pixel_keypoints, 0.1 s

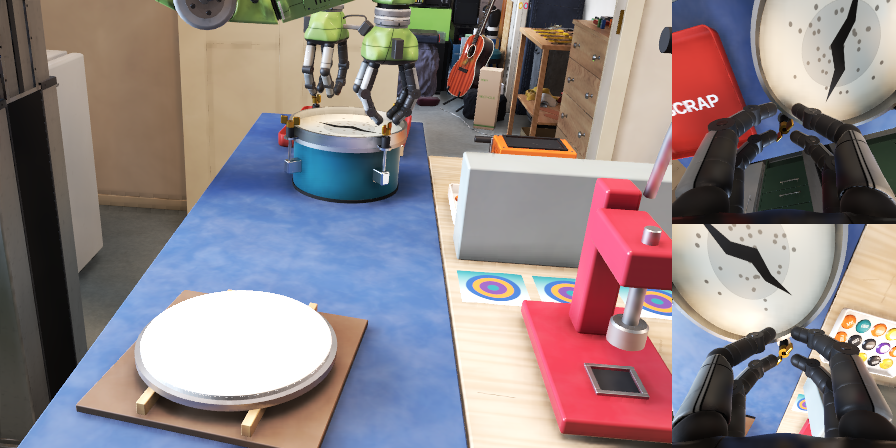R 85 -191 1188, -4 92 40, 98 -4 20, 16, tips 18 -16 147, 18 16 147, -18 15 147, -18 -16 147. L -21 -270 1356, -4 92 40, -41 35 -84, 15, tips 18 16 146, 18 -16 146, -18 -16 147, -18 16 147. Base. Camera 459, 4 -92 -40

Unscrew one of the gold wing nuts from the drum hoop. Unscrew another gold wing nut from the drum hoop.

R552241504539345505556345504i500500500m500499499r500500500 L491213503485307505491304501t500500500i500500500m500500500r500499500 B500500500
